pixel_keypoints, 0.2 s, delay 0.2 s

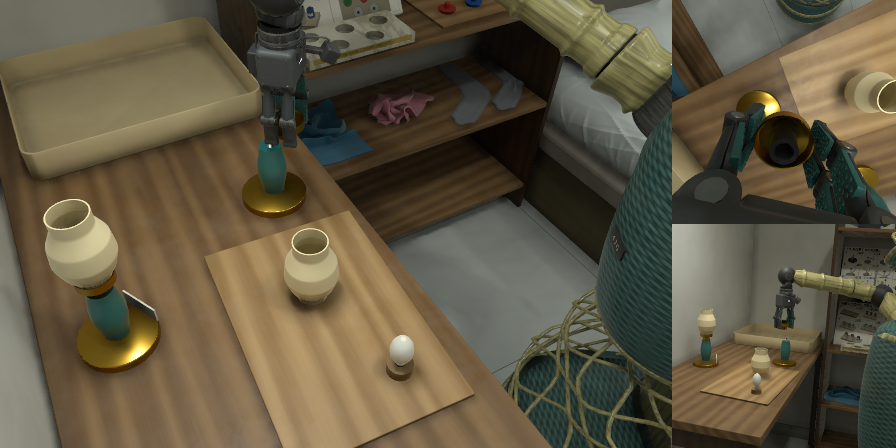R -79 -161 984, 0 71 71, -23 69 -69, 56. Base. Camera 1597, 0 -71 -70

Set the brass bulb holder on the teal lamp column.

R444248569452326559444358568 B500500500
